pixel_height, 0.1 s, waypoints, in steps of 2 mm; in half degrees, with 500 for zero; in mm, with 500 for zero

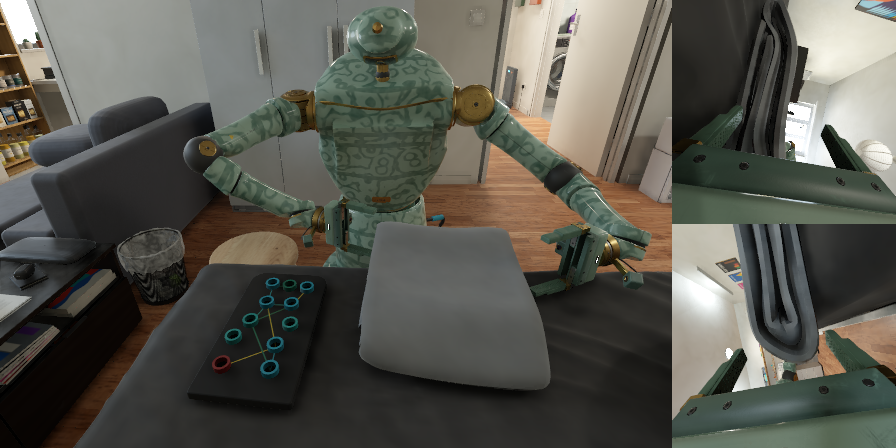R 63 454 793, 85 1 -53, -1 100 1, 110. L 375 424 586, -94 1 -33, -1 -100 0, 110. Camera 1107, -2 47 88, 100 5 0

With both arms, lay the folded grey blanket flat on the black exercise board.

R373232327500501500500 L542265341499500499500
